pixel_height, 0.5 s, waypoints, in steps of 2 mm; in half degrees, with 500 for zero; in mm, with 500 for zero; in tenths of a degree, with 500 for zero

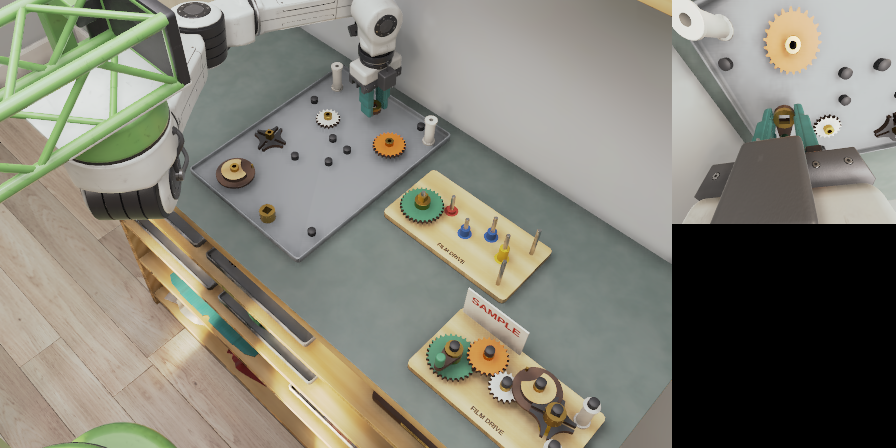R 62 1040 1089, 0 100 0, -80 0 -60, 29. Base. Camera 1916, -1 80 60, 100 2 0

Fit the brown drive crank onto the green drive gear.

R388125445500433500472 B500500500
